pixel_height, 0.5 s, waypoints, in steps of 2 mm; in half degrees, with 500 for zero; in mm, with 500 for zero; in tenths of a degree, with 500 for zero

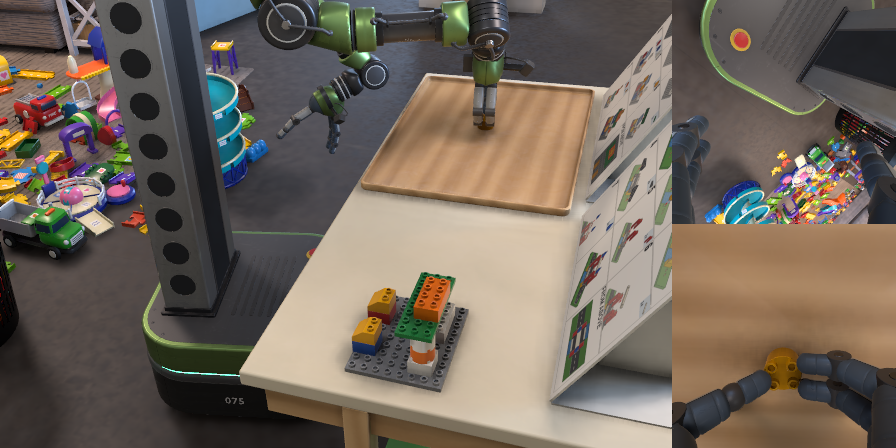R 250 706 1396, 0 100 0, -24 0 -97, 20, tips 0 -19 128, 12 18 131, -12 18 130. L -130 921 1763, -50 86 -3, -80 -48 -37, 126, tips 0 75 145, 12 -74 147, -12 -74 147. Base. Camera 1478, -3 56 83, 100 6 0

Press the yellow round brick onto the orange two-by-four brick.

R482117396500509500485t500506498i500494497m500495498 L306139279 B500500500
